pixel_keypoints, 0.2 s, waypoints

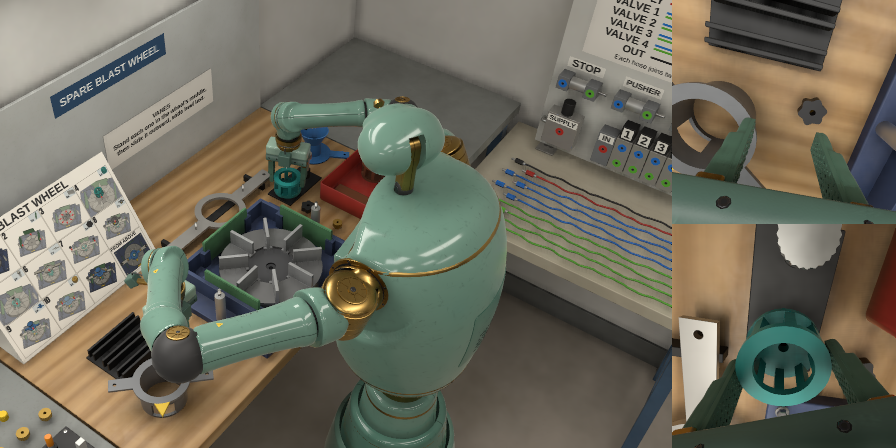R -133 -123 2166, -6 73 69, 98 19 -11, 75. L -346 234 1692, -6 72 69, 57 -55 61, 54. Base. Camera 1438, 5 -73 -69

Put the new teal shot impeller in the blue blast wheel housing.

R450376472433425473464434473 L333606499350645499326678499 B500500500
